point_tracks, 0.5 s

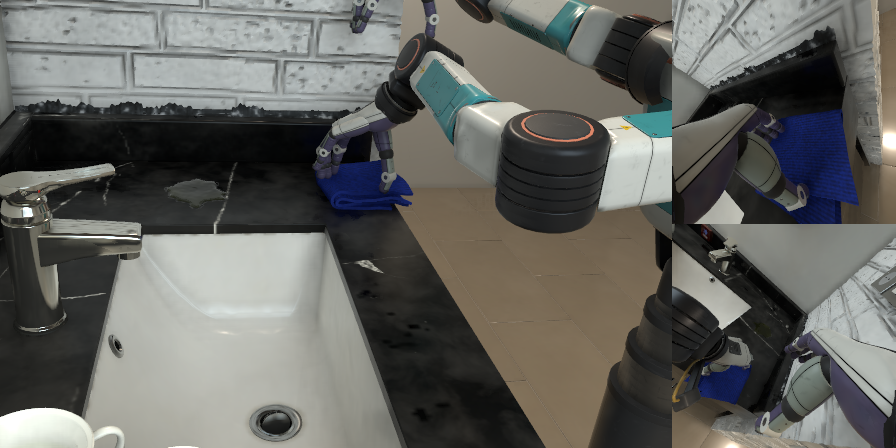R 90 -303 1033, -7 90 42, -98 1 -19, 93, tips 15 -10 122, 21 103 119, 4 105 123, -13 105 119, -28 101 98. L 33 -75 1055, -7 90 42, 84 29 -47, 83, tips 15 1 122, 21 -96 121, 4 -97 123, -13 -97 119, -28 -96 101. Camera 1207, 7 -90 -42
0: (402.4, -57.3, 0.982)
1: (428.5, 28.3, 1.043)
2: (357.7, 25.0, 1.022)
3: (0.015, -0.010, 0.122)
4: (0.021, 0.103, 0.119)
5: (0.004, 0.105, 0.123)
6: (-0.013, 0.105, 0.119)
7: (-0.028, 0.101, 0.098)
10: (362.9, 100.9, 1.004)
11: (384.3, 183.9, 1.031)
12: (329.1, 167.5, 1.079)
13: (0.015, 0.001, 0.122)
14: (0.021, -0.096, 0.121)
15: (0.004, -0.097, 0.123)
16: (-0.013, -0.097, 0.119)
17: (-0.028, -0.096, 0.101)

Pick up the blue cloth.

0: (402.8, -57.7, 0.982)
1: (428.8, 28.0, 1.043)
2: (358.1, 24.6, 1.022)
10: (362.8, 107.3, 1.009)
11: (377.2, 187.7, 1.041)
12: (335.4, 175.0, 1.077)
13: (0.015, -0.005, 0.122)
14: (0.021, -0.087, 0.123)
15: (0.004, -0.089, 0.123)
16: (-0.013, -0.088, 0.119)
17: (-0.028, -0.089, 0.105)
